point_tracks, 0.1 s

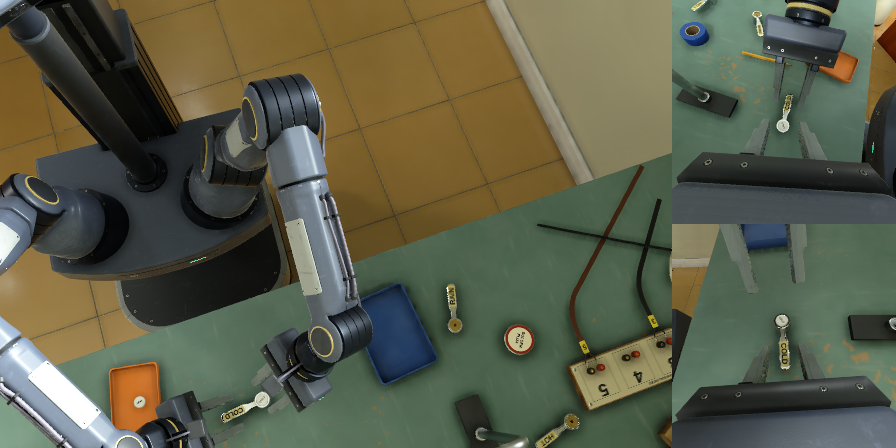R -179 322 1024, 57 -3 82, 42 87 -26, 40. L -110 272 979, -52 55 65, -55 -80 24, 41. Base. Camera 1109, 0 -29 -96
0: (173.0, 436.5, 0.925)
1: (222.2, 397.0, 1.031)
2: (235.6, 430.9, 1.016)
10: (303.2, 361.7, 0.901)
11: (257.2, 375.4, 0.986)
12: (276.9, 408.0, 0.972)
base: (0.000, 0.000, 0.000)

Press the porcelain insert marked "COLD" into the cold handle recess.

0: (160.1, 441.0, 0.891)
1: (212.4, 399.7, 0.997)
2: (226.1, 434.9, 0.982)
10: (307.9, 355.6, 0.869)
11: (260.1, 370.4, 0.955)
12: (280.4, 403.9, 0.940)
